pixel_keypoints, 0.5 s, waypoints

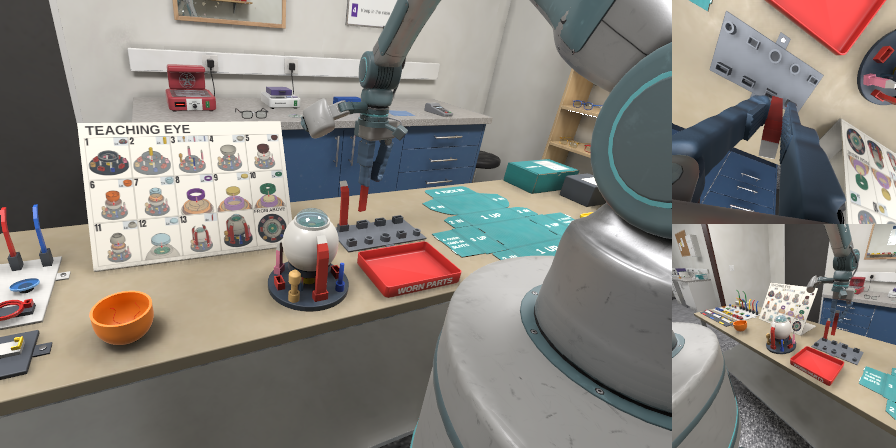R 73 -107 938, -8 89 45, -79 21 -57, 19. Base. Camera 481, 8 -89 -46

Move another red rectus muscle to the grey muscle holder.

R535376534534446527524448539 B500500500
